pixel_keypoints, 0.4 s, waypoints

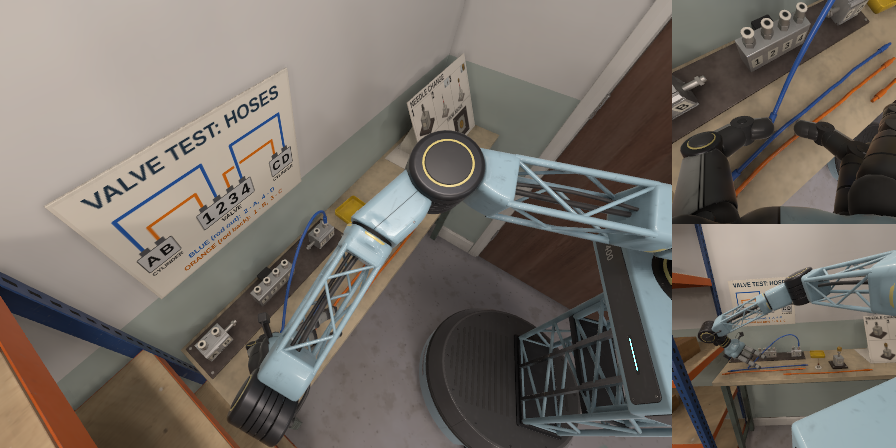R -124 268 737, -5 -4 100, 97 -24 4, 24, tips 0 -25 158, 30 125 157, 0 23 160, -30 122 159. Camera 831, 1 -57 -82

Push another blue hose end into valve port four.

R435699531434670527455664526t500500500i500500501m500500500r500503497
